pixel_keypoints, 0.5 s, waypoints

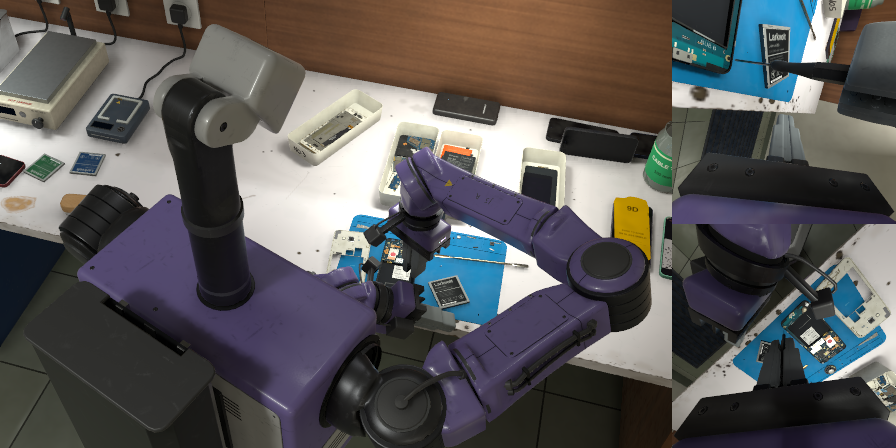R 132 70 1365, 0 66 75, -68 -55 48, 7. L 186 164 1365, 88 26 40, 47 -55 -69, 0. Base. Camera 1165, 0 -66 -75

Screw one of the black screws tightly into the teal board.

R581493503582565505570559500 L548621500613639499604649501 B500500500
